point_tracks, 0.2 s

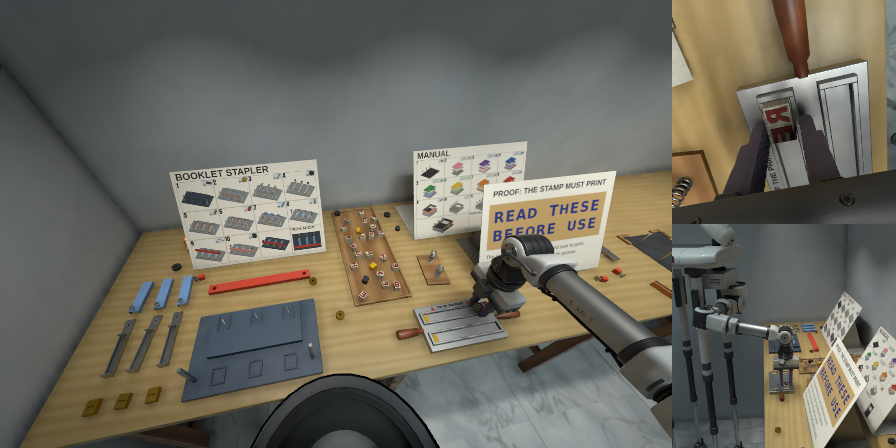R 376 216 619, 0 73 69, 17 68 -72, 28. Base. Camera 1419, 0 -73 -69
0: (500.0, 279.5, 0.537)
1: (472.7, 297.0, 0.636)
2: (483.8, 313.9, 0.602)
base: (0.000, 0.000, 0.000)

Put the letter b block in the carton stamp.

0: (501.9, 277.3, 0.531)
1: (474.1, 295.3, 0.630)
2: (485.3, 312.2, 0.596)
